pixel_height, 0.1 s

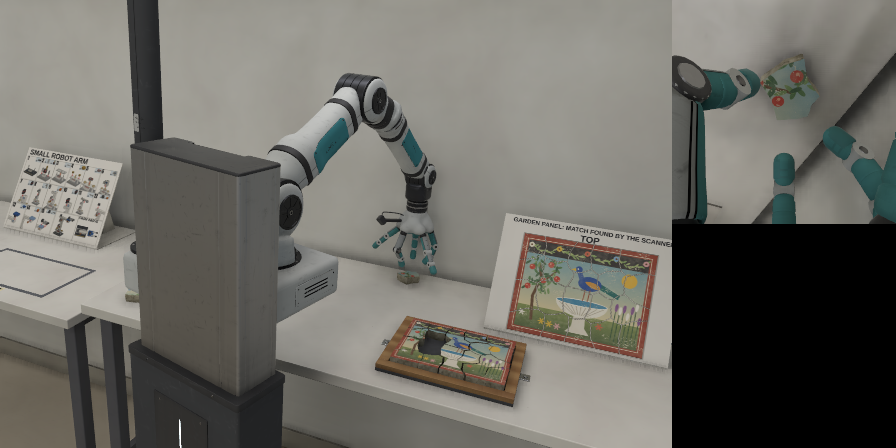R 255 674 1635, 0 100 -1, 75 0 66, 63, tips 0 -40 146, 113 -37 129, 23 32 147, -23 32 147, -110 -36 132. Base. Camera 746, 2 33 94, 100 -5 0

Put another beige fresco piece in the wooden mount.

R411262061500500500501t500501500i500500500m500500499r500500499l497499497 B500500500
